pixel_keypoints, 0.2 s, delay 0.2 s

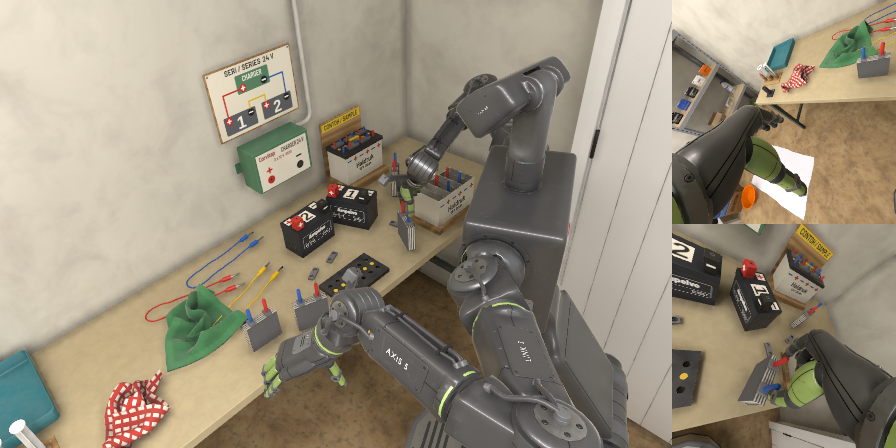R 207 -51 1466, 11 78 61, -22 -58 78, 35, tips 15 11 125, 16 78 126, 6 45 63, -10 42 57, -22 42 51. L -49 272 860, 11 79 60, 99 -1 -16, 96, tips 15 12 123, 21 -106 124, 4 -106 125, -13 -107 122, -28 -104 102. Base. Camera 1040, -10 -78 -61

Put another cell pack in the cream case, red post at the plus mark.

R567378461570439467566428459t502527496i502476495m500501499r499501499l500501499 L460665499 B500500500
